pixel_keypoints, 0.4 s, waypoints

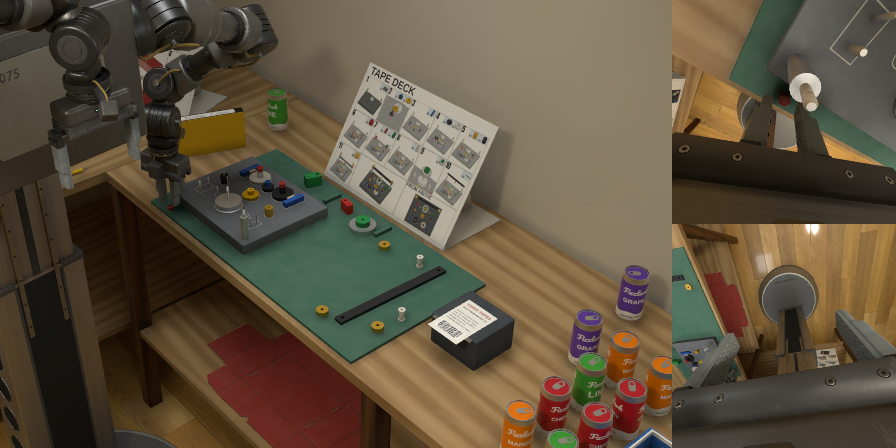R -359 -90 1534, 0 82 57, -72 40 -57, 110. L -391 -60 2356, 0 82 57, 86 29 -42, 26. Base. Camera 1335, 0 -82 -57

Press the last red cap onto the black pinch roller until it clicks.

R255306500 L330402503342471503327463503 B500500500
